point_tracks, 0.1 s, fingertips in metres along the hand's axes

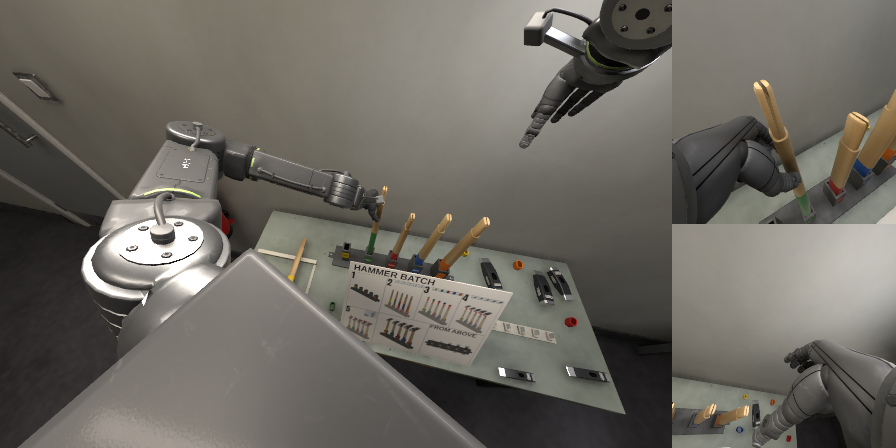R 318 -156 360, 0 57 82, 63 -64 44, 81, tips 13 -10 103, 18 89 104, 3 90 105, -11 90 102, -24 88 86. L 124 -28 665, 42 67 62, -30 74 -60, 12, tips 13 -21 104, 13 -54 105, 6 -38 53, -9 -36 47, -18 -36 42. Base. Head 39 55. Camera 835, 0 -57 -82
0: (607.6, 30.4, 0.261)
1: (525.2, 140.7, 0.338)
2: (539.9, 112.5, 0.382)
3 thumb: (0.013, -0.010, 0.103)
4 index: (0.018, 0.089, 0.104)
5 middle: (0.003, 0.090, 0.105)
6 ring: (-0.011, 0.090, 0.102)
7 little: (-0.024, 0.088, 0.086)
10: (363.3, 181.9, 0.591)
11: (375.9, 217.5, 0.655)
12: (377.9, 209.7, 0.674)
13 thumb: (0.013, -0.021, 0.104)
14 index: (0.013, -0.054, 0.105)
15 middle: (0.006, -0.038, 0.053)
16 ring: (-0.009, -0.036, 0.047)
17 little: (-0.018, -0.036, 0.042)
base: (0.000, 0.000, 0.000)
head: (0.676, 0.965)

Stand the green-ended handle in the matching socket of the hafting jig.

0: (607.7, 30.2, 0.261)
1: (525.2, 140.7, 0.337)
2: (539.9, 112.4, 0.382)
10: (363.0, 183.6, 0.597)
11: (375.9, 217.2, 0.665)
12: (377.1, 212.4, 0.677)
13 thumb: (0.014, -0.036, 0.100)
14 index: (0.015, -0.041, 0.101)
